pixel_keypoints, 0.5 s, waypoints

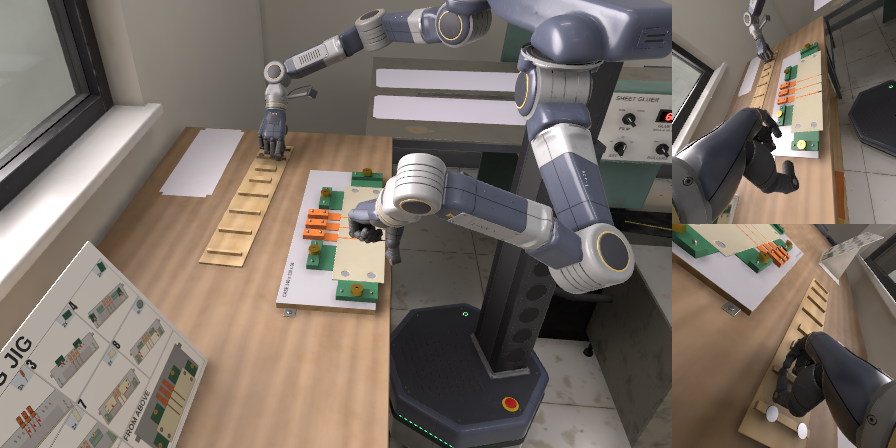R -164 -193 1508, -1 80 59, -9 59 -80, 5, tips 17 32 106, 18 60 108, 6 43 74, -10 40 66, -22 39 59. L 79 46 912, -1 80 60, 41 55 -73, 25, tips 16 -19 107, 16 -74 108, 6 -44 74, -10 -40 66, -21 -39 59. Base. Camera 1578, 1 -80 -60

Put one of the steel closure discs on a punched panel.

R441338495443393493443398498t501505498i501494497m500500495r500500495l501500496 L548453500t500500500i500500499m500500500r500500500l501500499
